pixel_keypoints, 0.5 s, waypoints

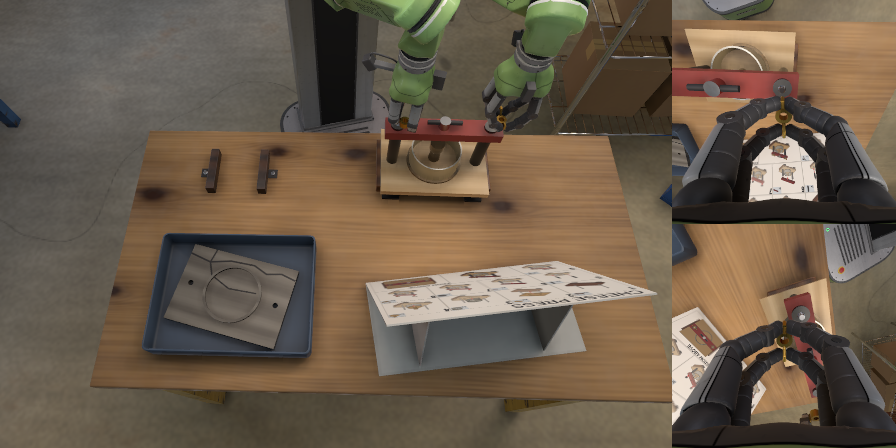R 134 -203 898, 2 42 91, 30 -87 40, 0, tips 18 -6 147, 18 8 147, -18 7 146, -18 -7 146. L 320 -203 897, 1 43 90, 100 3 -2, 0, tips 18 6 147, 18 -9 146, -18 -7 146, -18 8 146. Base. Camera 1790, -2 -42 -91

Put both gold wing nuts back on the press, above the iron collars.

R569269539561340534563328534t500515492i500478488m500481490r500519490 L680274533664338530653338530t500486493i500520490m500519490r500480490 B500500500
